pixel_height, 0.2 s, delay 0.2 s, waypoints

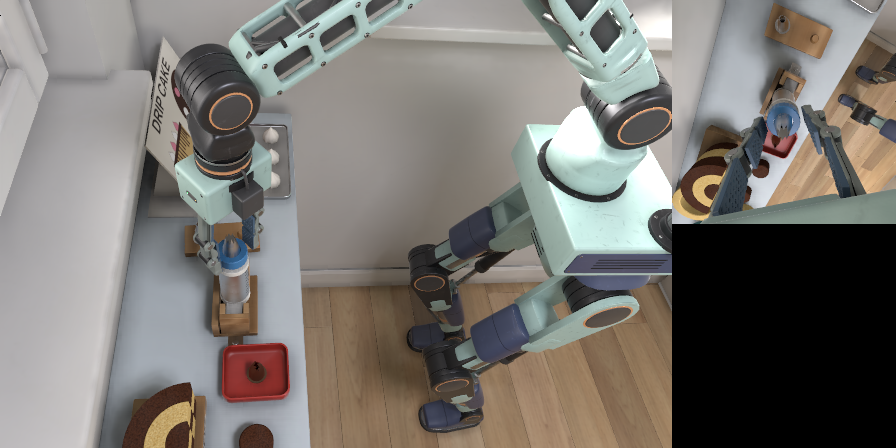R -76 637 417, 0 100 0, 70 -1 71, 53. Camera 816, 9 80 59, 99 -11 0

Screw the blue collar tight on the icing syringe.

R231246179500457500500
